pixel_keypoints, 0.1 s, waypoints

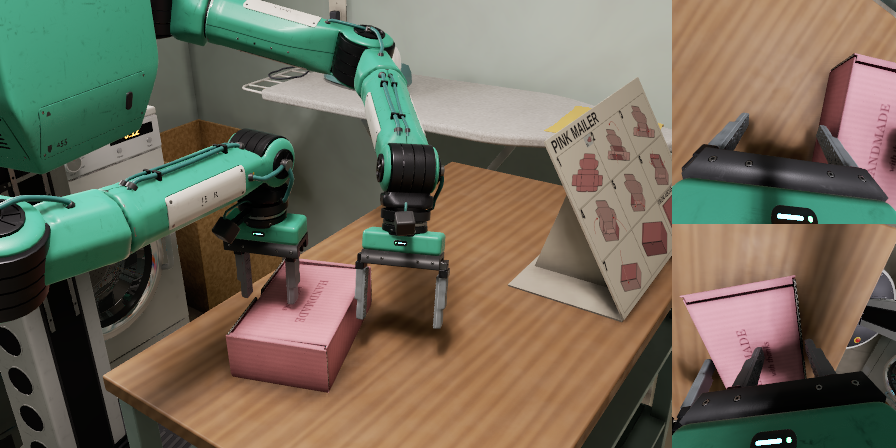R -97 98 1037, 2 89 45, -96 -11 26, 61. L 91 130 1015, -5 99 12, -96 -8 27, 100. Base. Camera 633, -5 -90 -44

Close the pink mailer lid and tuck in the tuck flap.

R416459464456581462390567468 L578463523533578521614591522 B500500500
